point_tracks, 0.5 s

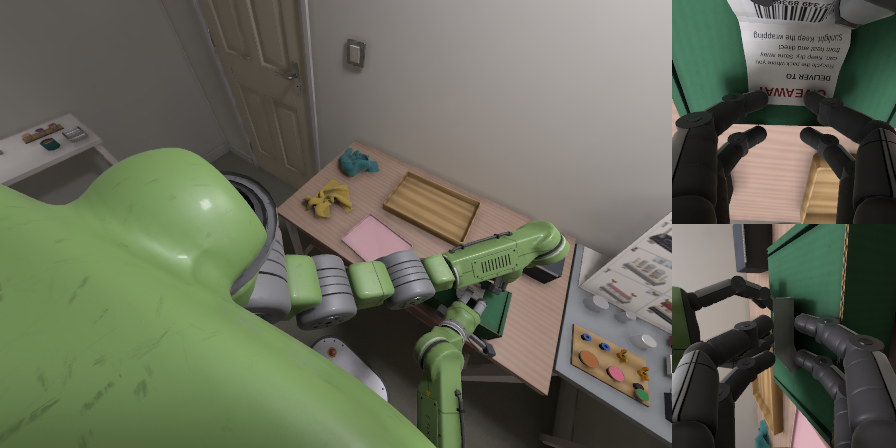R 381 219 636, 68 -22 70, -27 81 52, 18, tips 18 -17 147, 18 17 147, -18 17 147, -18 -16 146. L 444 167 696, 4 50 86, -83 -46 31, 30, tips 19 24 146, 18 -21 146, -18 -24 147, -18 24 146. Base. Camera 763, 0 -56 -83
0: (456.1, 322.6, 0.553)
1: (472.9, 295.8, 0.626)
2: (465.2, 304.2, 0.646)
3: (0.018, -0.017, 0.147)
4: (0.018, 0.017, 0.147)
5: (-0.018, 0.017, 0.147)
6: (-0.018, -0.016, 0.146)
10: (500.9, 263.3, 0.592)
11: (469.7, 272.5, 0.703)
12: (486.2, 281.0, 0.688)
13: (0.019, 0.024, 0.146)
14: (0.018, -0.021, 0.146)
15: (-0.018, -0.024, 0.147)
16: (-0.018, 0.024, 0.146)
base: (0.000, 0.000, 0.000)

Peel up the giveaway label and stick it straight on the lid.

0: (455.3, 324.8, 0.549)
1: (471.9, 297.5, 0.624)
2: (464.3, 305.9, 0.643)
5: (-0.018, 0.015, 0.145)
6: (-0.018, -0.017, 0.146)
10: (498.6, 264.5, 0.599)
11: (466.1, 272.1, 0.712)
12: (486.3, 282.6, 0.693)
13: (0.018, 0.026, 0.147)
14: (0.018, -0.032, 0.149)
